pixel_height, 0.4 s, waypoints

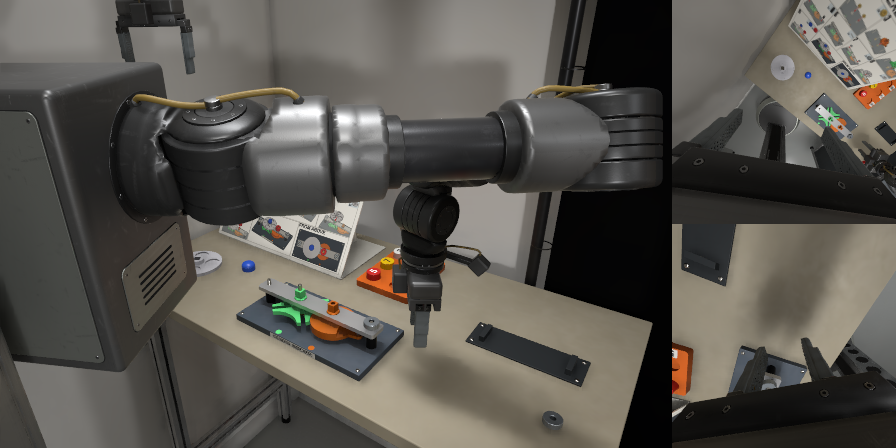R 124 497 650, 0 100 0, -5 0 -100, 48. L -339 116 972, 0 100 0, 99 0 -17, 110. Base. Camera 586, -1 42 91, 100 2 0

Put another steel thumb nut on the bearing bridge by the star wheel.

R467351079500445499500 L159066470 B500500500
